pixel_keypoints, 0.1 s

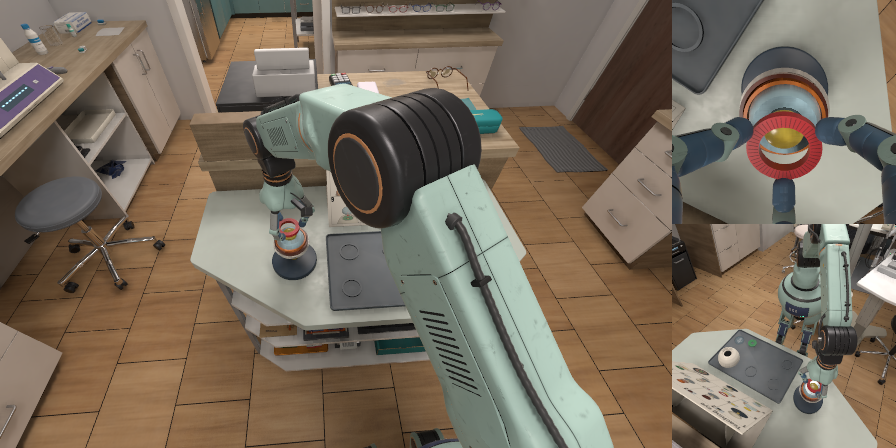R -117 2 743, 1 65 76, -98 17 -13, 52, tips 0 -34 147, 29 17 146, -29 17 147. Base. Camera 718, 0 -65 -76

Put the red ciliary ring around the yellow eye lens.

R445448507465499505438505507t500501500i497499500m502499500
